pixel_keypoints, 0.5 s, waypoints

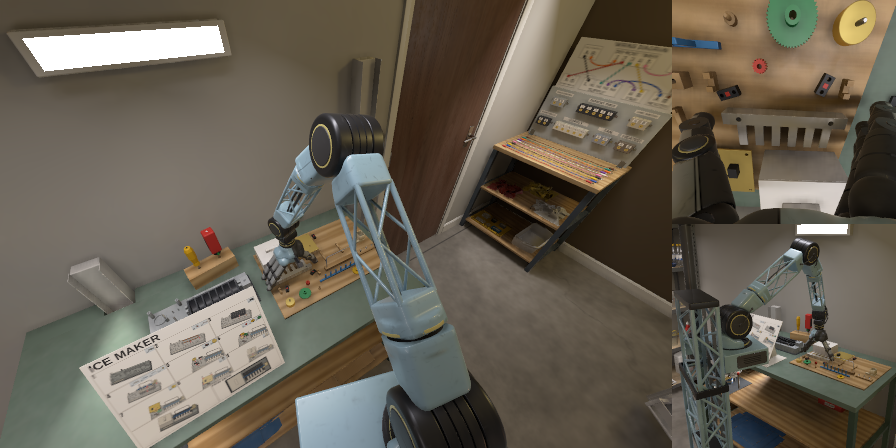R -182 198 1081, 0 72 69, -85 36 -39, 152, tips 0 -105 169, 30 114 166, 0 108 169, -30 114 166. Base. Camera 928, 0 -73 -69

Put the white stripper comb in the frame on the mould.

R454544507475558507438584507t500500500i500500500m500500500r500500500 B500500500
